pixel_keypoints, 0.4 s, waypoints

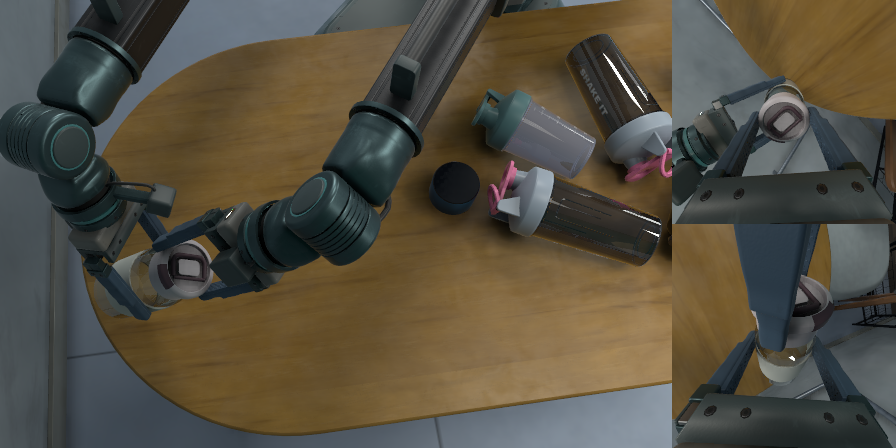R -218 69 792, 21 61 76, -27 78 -56, 73. L -169 49 746, -70 23 68, 58 73 35, 67. Camera 868, 0 -36 -93

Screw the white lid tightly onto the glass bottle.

R272491499334541496305627504 L411531504366609492332522519
